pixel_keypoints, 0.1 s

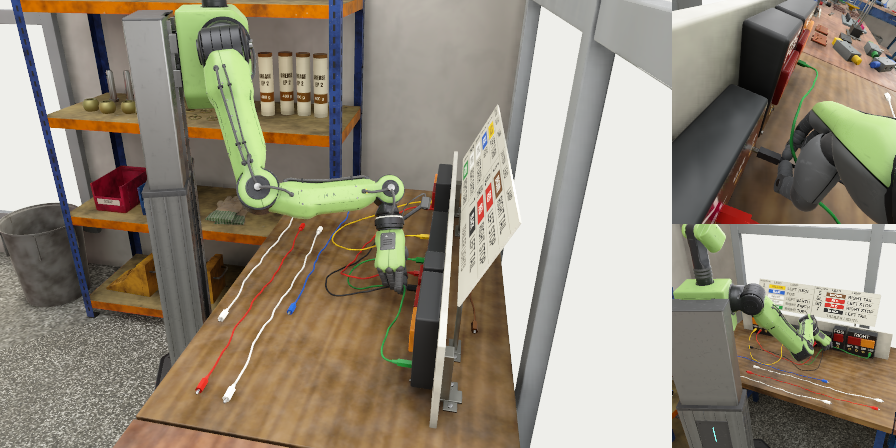R 151 147 1210, 25 86 44, -26 50 -83, 0, tips 17 40 106, 19 56 108, 7 45 63, -10 43 55. Base. Camera 697, 0 -90 -44

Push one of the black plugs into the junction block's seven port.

R557529500569592499567600499t501506497i501495497m500500500r500499501 B500500500
